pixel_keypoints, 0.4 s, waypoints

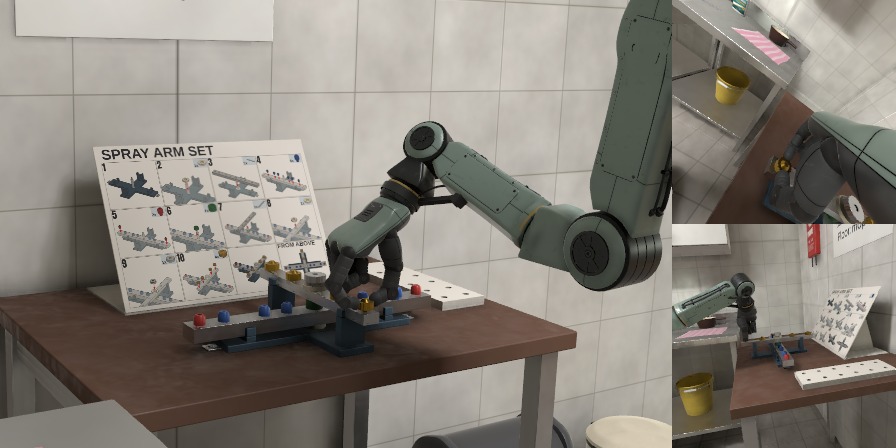R 39 125 1511, -4 98 19, -87 6 -49, 9, tips 22 36 128, 24 74 130, 8 54 76, -14 52 67. Base. Camera 487, 3 -98 -19

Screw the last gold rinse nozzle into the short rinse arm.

R529508500533626497519627504t502519492i504482491m500499500r500499500 B500500500
